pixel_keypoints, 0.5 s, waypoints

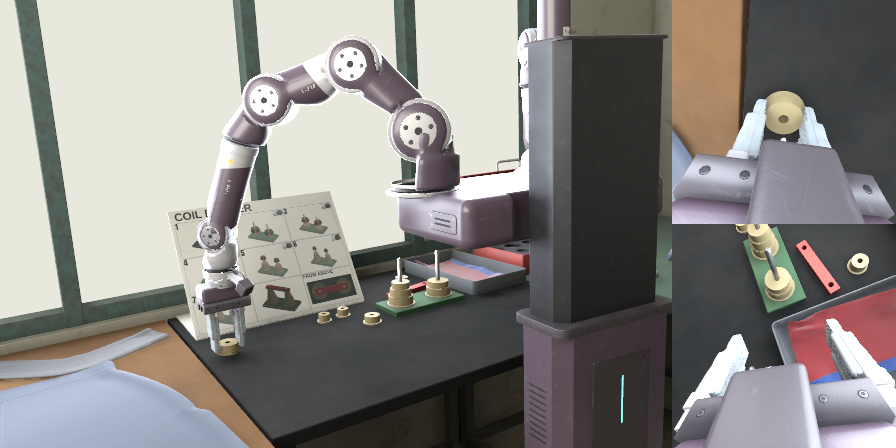R 374 21 1468, -59 80 -7, -30 -13 94, 93. L -215 235 1179, 6 98 18, 87 -14 47, 40. Base. Camera 460, -7 -98 -18

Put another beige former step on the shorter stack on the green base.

R676454500661516500637506500 L391527493409610492384619496
